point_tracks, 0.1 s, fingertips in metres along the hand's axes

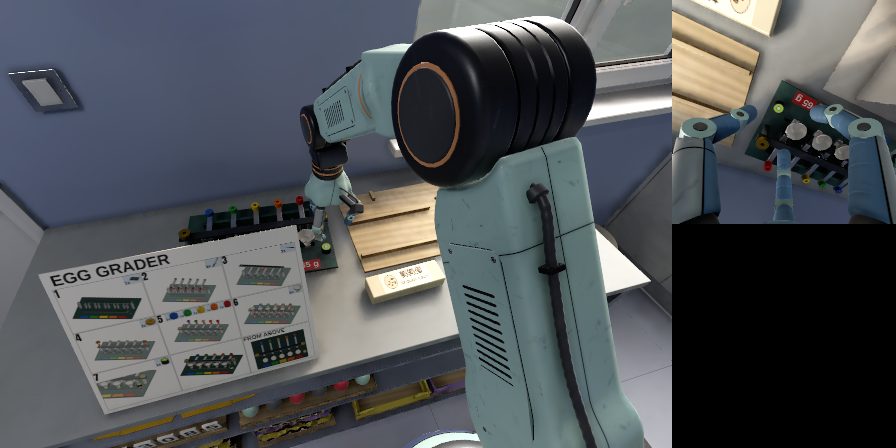R -16 -4 735, 0 66 75, -99 11 -10, 68, tips 0 -43 147, 36 21 147, -36 21 147. Base. Head -15 48. Camera 704, 0 -67 -74
0: (327.0, 181.6, 0.645)
1: (346.9, 219.3, 0.740)
2: (308.8, 223.6, 0.731)
3 thumb: (0.000, -0.043, 0.147)
4 index: (0.036, 0.021, 0.147)
5 middle: (-0.036, 0.021, 0.147)
base: (0.000, 0.000, 0.000)
head: (-0.261, 0.838)

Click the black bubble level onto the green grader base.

0: (328.1, 182.5, 0.631)
1: (348.7, 220.9, 0.725)
2: (309.3, 225.5, 0.716)
4 index: (0.037, 0.021, 0.147)
5 middle: (-0.037, 0.021, 0.147)
